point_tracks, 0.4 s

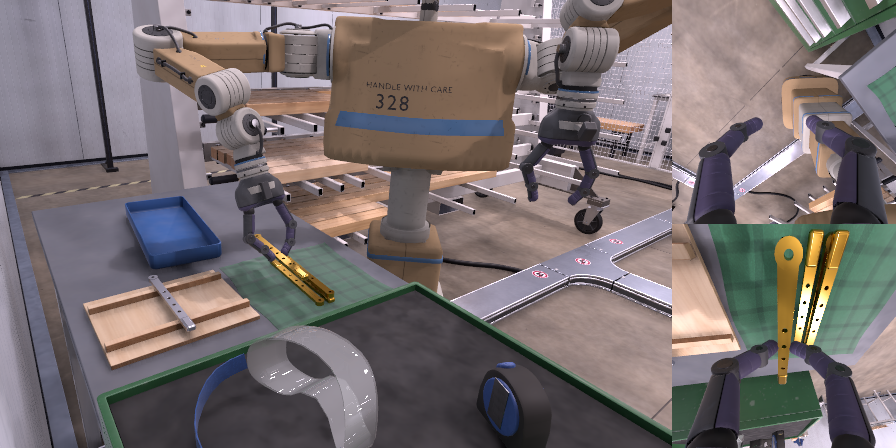R -111 52 873, 27 95 15, 82 -31 48, 12, tips 0 -15 146, 0 14 146. L 378 -50 800, -4 93 38, -99 -7 7, 50, tips 0 34 146, 0 -33 147. Base. Camera 459, 5 -93 -37
0: (257.7, 189.3, 0.855)
1: (268.7, 253.2, 0.865)
2: (283.6, 247.6, 0.880)
3: (0.000, -0.015, 0.146)
4: (0.000, 0.014, 0.146)
10: (569.2, 124.3, 0.755)
11: (532.2, 192.5, 0.802)
12: (573.8, 195.4, 0.797)
13: (0.000, 0.034, 0.146)
14: (0.000, -0.033, 0.147)
base: (0.000, 0.000, 0.000)

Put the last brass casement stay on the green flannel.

0: (264.7, 195.9, 0.868)
1: (281.1, 256.7, 0.884)
2: (290.2, 252.7, 0.893)
3: (0.000, 0.000, 0.140)
4: (0.000, -0.008, 0.135)
10: (569.3, 124.3, 0.755)
11: (532.4, 192.5, 0.802)
12: (573.8, 195.4, 0.797)
14: (0.000, -0.032, 0.147)
